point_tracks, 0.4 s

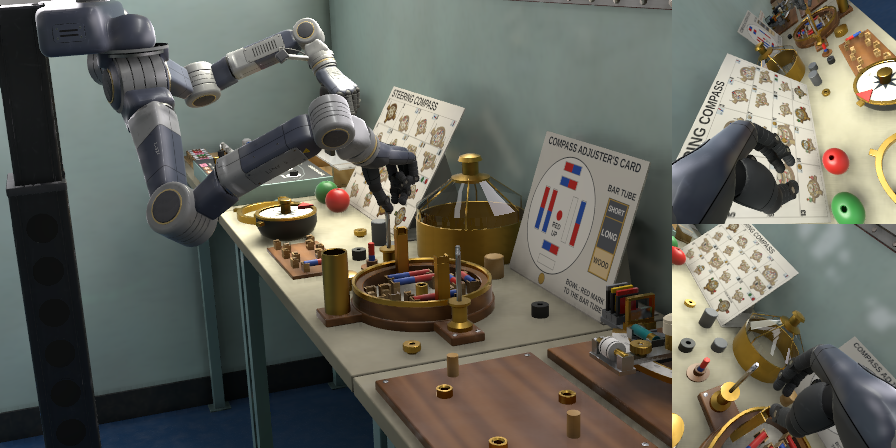R 100 -40 1739, 25 86 44, 59 -50 64, 15, tips 15 32 124, 23 62 126, 7 62 125, -10 40 64, -22 39 59. L 3 -232 2348, 6 96 26, -60 -17 78, 16, tips 15 -31 125, 24 -62 125, 6 -62 125, -10 -40 66, -22 -39 59. Base. Camera 588, -6 -96 -26
0: (376.3, 138.6, 1.687)
1: (386.6, 205.2, 1.728)
2: (397.7, 195.6, 1.751)
3: (0.015, 0.032, 0.124)
4: (0.023, 0.062, 0.126)
5: (0.007, 0.062, 0.125)
6: (-0.010, 0.040, 0.064)
7: (-0.022, 0.039, 0.059)
10: (333.3, 73.7, 2.317)
11: (331.9, 124.0, 2.362)
12: (341.0, 125.4, 2.334)
13: (0.015, -0.031, 0.125)
14: (0.024, -0.062, 0.125)
15: (0.006, -0.062, 0.125)
16: (-0.010, -0.040, 0.066)
17: (-0.022, -0.039, 0.059)
base: (0.000, 0.000, 0.000)

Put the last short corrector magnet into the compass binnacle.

0: (347.2, 136.8, 1.741)
1: (352.7, 202.8, 1.779)
2: (356.7, 194.4, 1.809)
6: (-0.010, 0.040, 0.066)
7: (-0.021, 0.039, 0.059)
10: (333.3, 73.7, 2.317)
11: (331.9, 123.9, 2.362)
12: (341.1, 125.4, 2.334)
15: (0.006, -0.061, 0.125)
16: (-0.010, -0.040, 0.065)
17: (-0.021, -0.039, 0.059)
